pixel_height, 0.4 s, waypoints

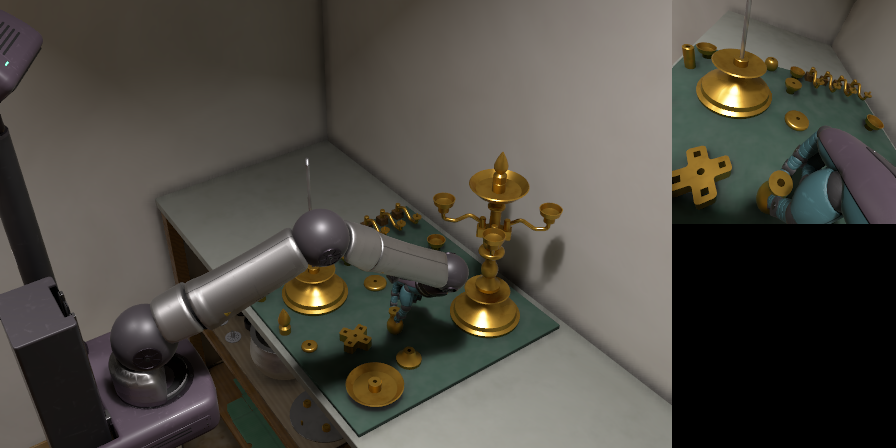R 101 1186 1286, -28 96 -6, -22 0 98, 7, tips 15 31 124, 15 61 126, 7 45 63, -10 42 56, -22 42 51. Base. Camera 1258, -2 59 81, 100 3 0

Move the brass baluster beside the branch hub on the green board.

R395313066500500500493t501513497i502487496m500500500r500499501l501498501 B499500500
